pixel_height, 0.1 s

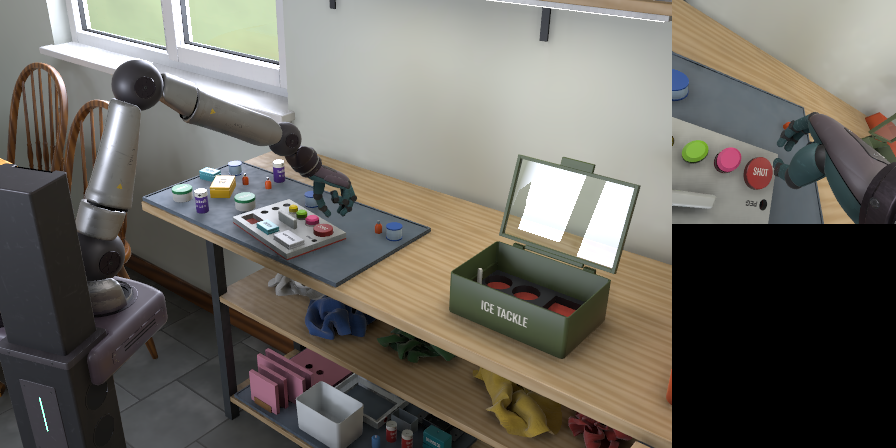R -26 800 1679, 3 100 -3, 92 -1 39, 19, tips 16 33 122, 23 66 124, 6 68 124, -10 40 61, -21 39 55. Base. Camera 879, -1 44 90, 100 2 0

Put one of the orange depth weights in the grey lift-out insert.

R361207082502483502507t499498502i500500501m500500501r500500504l500500503
